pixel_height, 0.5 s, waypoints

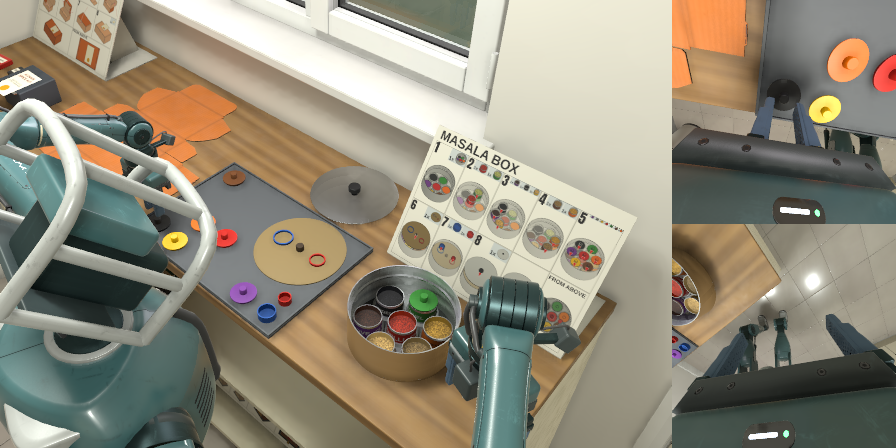R 183 745 438, 0 100 0, 43 0 -90, 110. L -407 971 1083, 1 100 0, 73 -1 -68, 28. Base. Camera 1035, 0 69 73, 100 0 0

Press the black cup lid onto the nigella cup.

R479411290 L156216034500500500500
